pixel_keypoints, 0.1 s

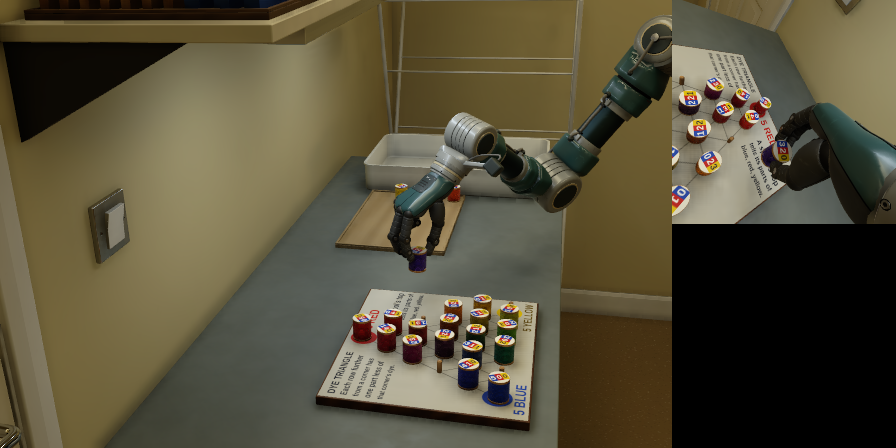R 147 48 1427, -1 94 35, -91 14 -39, 25, tips 15 27 124, 24 67 126, 6 67 125, -10 43 56, -22 42 51. Base. Camera 708, -4 -93 -37

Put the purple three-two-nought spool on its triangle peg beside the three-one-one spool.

R590460460594556459579561461t501512496i499492498m500495498r500500500l501500500 B500500500
